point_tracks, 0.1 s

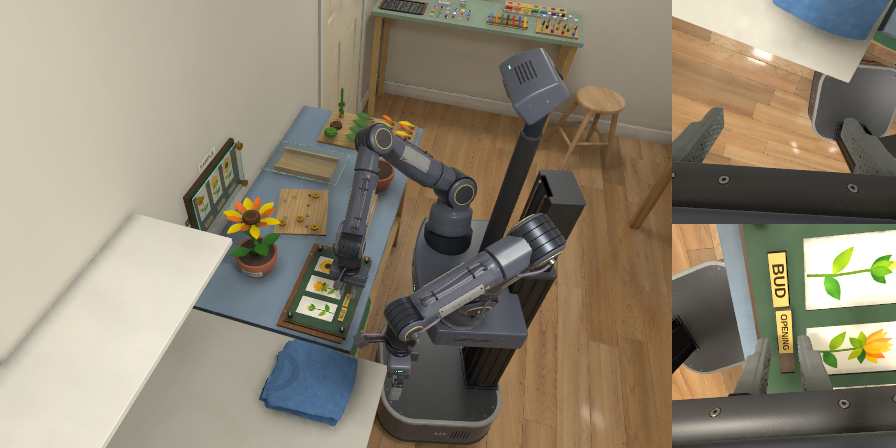R 37 214 1557, -2 69 72, -95 -23 19, 25. L 135 347 1172, -2 69 72, 4 -72 69, 110. Base. Camera 1335, 2 -69 -72
0: (348.3, 267.4, 1.470)
1: (353.8, 293.3, 1.553)
2: (340.0, 289.6, 1.561)
10: (398.2, 343.7, 1.085)
11: (391.5, 345.5, 1.217)
12: (393.6, 396.7, 1.127)
base: (0.000, 0.000, 0.000)

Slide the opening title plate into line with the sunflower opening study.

0: (347.7, 270.4, 1.481)
1: (353.3, 296.0, 1.563)
2: (339.6, 292.2, 1.572)
10: (398.3, 343.7, 1.086)
11: (391.5, 345.5, 1.217)
12: (393.6, 396.6, 1.127)
